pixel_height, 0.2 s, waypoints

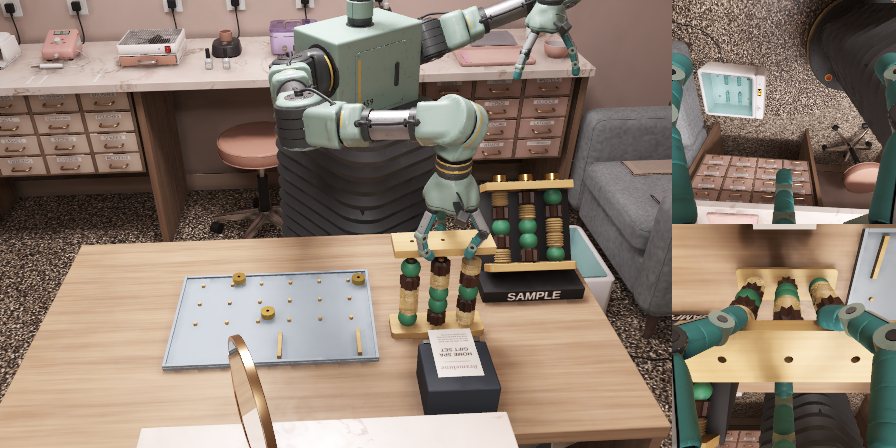R 184 652 928, 1 100 1, -89 0 47, 70, tips 0 -41 146, 34 18 146, -43 24 147. L 476 519 1477, 0 100 0, -78 0 -62, 142, tips 0 82 147, 71 -41 147, -71 -41 147. Base. Camera 859, -1 54 84, 100 2 0

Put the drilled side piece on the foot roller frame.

R445247202500500500485t500504500i494502499m510494498 L539066339 B500500500
